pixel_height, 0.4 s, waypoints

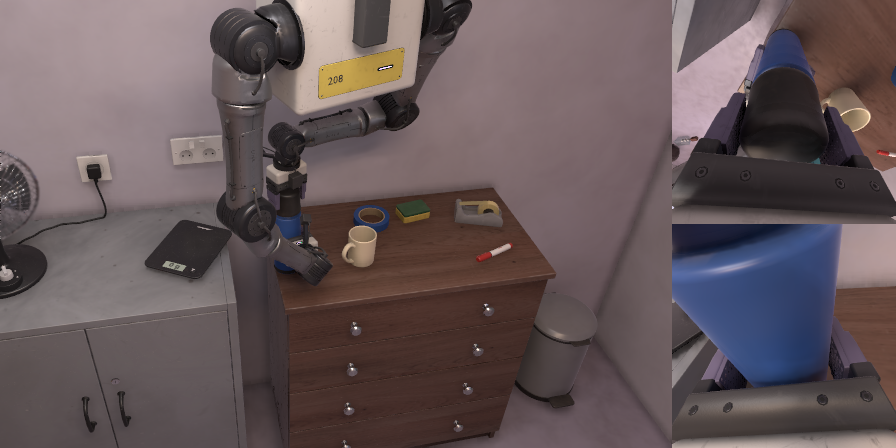R -91 1120 1398, -46 13 88, 88 0 47, 74. L -89 986 1396, 0 100 0, 77 0 64, 71. Base. Camera 1227, 2 61 79, 100 -4 0

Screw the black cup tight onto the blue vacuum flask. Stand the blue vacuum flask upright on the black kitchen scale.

R286236106499500500490 L286197239499602500490 B500500500
